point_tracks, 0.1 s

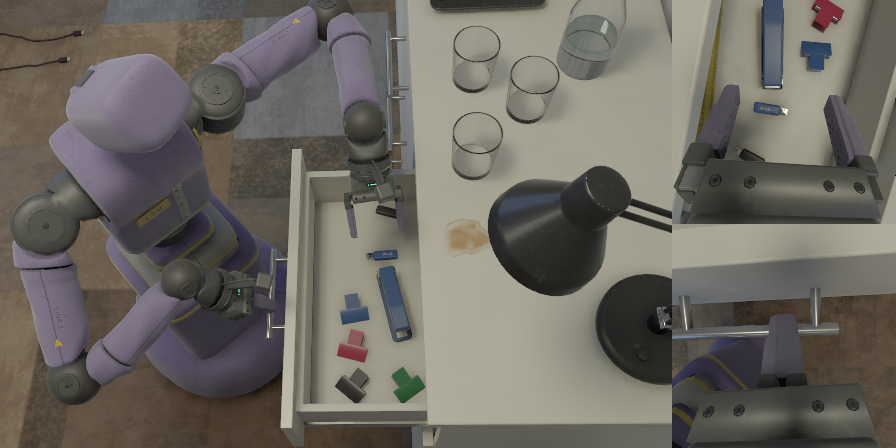R -115 139 1211, 68 30 67, 5 89 -45, 0. L 68 4 1178, 14 91 40, -99 14 1, 68. Camera 1218, -7 -45 -89
0: (211.1, 287.9, 1.131)
1: (267.2, 299.2, 1.216)
2: (267.3, 310.3, 1.207)
10: (367.6, 157.1, 1.130)
11: (349.8, 229.5, 1.178)
12: (402.5, 221.8, 1.177)

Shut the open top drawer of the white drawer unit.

0: (211.1, 287.9, 1.131)
1: (267.2, 299.2, 1.216)
2: (267.3, 310.5, 1.207)
10: (365.7, 142.5, 1.110)
11: (346.3, 216.3, 1.159)
12: (400.1, 209.7, 1.157)
